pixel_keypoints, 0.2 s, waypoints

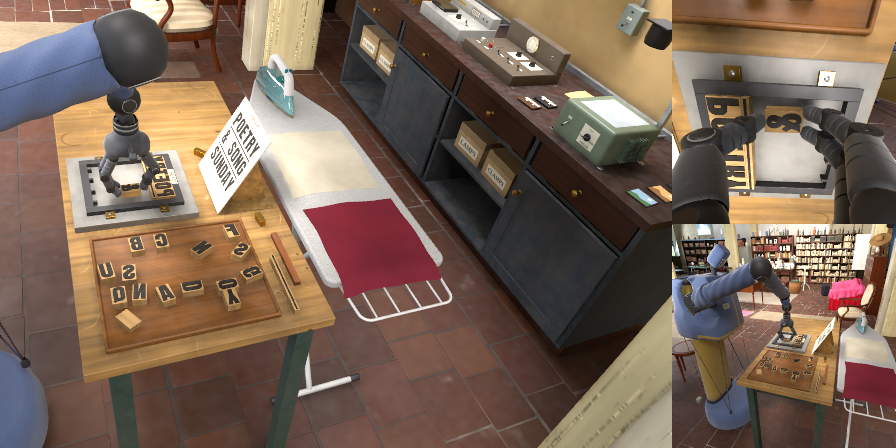R -558 -105 1487, -18 74 65, -90 13 -41, 46, tips 0 -35 176, 15 34 178, -15 34 178. Base. Camera 1917, 18 -74 -64

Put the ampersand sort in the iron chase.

R293391504305444503285446507t500509498i500493498m500492499 B500500500
